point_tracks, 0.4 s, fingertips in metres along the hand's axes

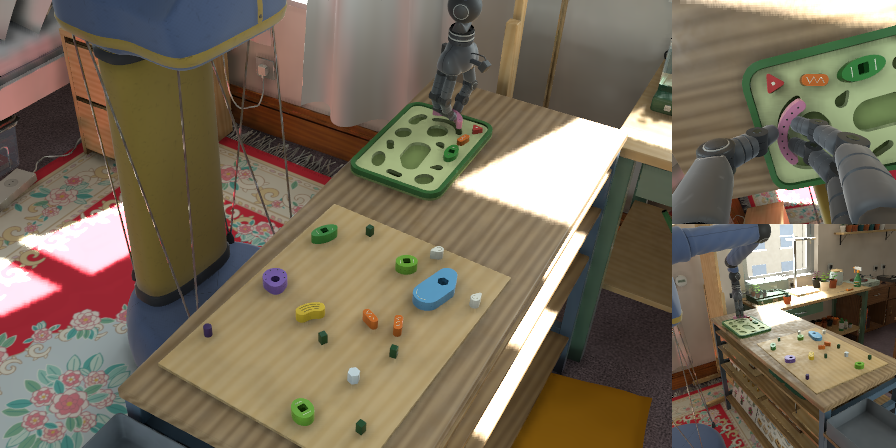R 282 -280 2140, -2 78 62, -74 41 -54, 13, tips 0 -18 177, 15 18 178, -15 16 178. Base. Camera 1185, 1 -78 -63
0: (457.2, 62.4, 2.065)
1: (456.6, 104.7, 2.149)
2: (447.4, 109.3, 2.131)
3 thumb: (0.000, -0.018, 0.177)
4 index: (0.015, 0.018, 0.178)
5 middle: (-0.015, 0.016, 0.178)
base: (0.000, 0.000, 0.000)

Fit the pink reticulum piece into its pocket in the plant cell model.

0: (457.3, 65.8, 2.069)
1: (454.4, 108.8, 2.149)
2: (448.9, 111.6, 2.138)
3 thumb: (0.000, -0.011, 0.174)
4 index: (0.015, 0.012, 0.176)
5 middle: (-0.015, 0.009, 0.175)
